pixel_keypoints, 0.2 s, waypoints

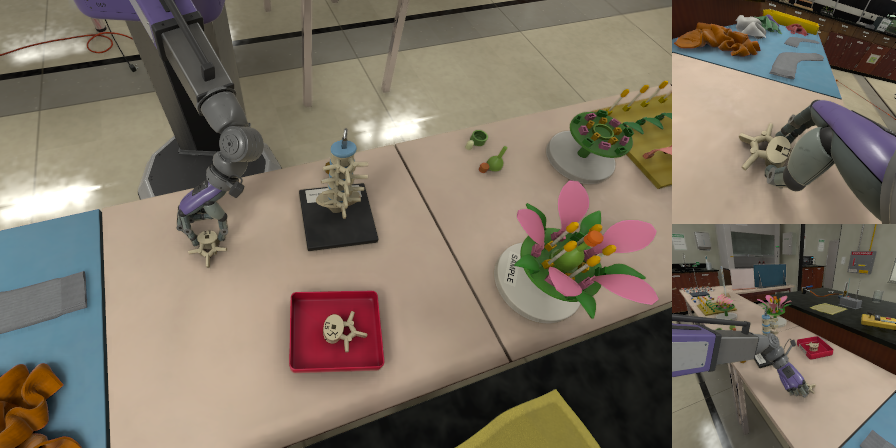R -288 29 839, 2 82 58, -99 12 -13, 40, tips 15 14 122, 24 68 123, 6 71 123, -8 31 78, -18 32 70. Base. Camera 1551, 6 -51 -86

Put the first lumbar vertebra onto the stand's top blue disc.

R356447500378517498360519502t501518497i499494499m500488497r500499496l501499496 B500500500
